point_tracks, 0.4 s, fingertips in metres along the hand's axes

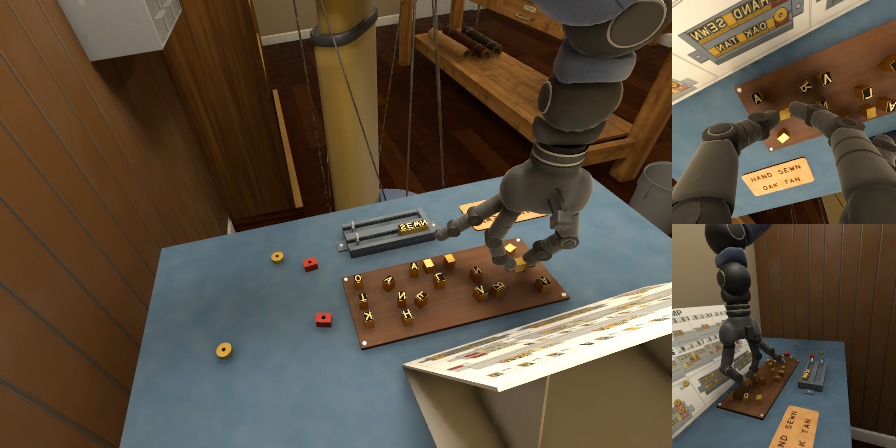R 299 49 587, 10 73 68, -97 -9 23, 64, tips 0 -17 177, 15 15 178, -15 125 157. Base. Camera 528, -10 -73 -68
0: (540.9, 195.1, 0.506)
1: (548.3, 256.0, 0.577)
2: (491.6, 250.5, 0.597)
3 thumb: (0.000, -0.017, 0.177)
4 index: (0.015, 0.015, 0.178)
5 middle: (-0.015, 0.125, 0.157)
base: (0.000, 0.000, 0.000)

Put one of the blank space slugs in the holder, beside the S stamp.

0: (506.1, 173.5, 0.510)
1: (512.3, 241.3, 0.575)
2: (468.6, 226.8, 0.608)
3 thumb: (0.000, -0.010, 0.175)
4 index: (0.015, 0.004, 0.173)
5 middle: (-0.015, 0.127, 0.155)
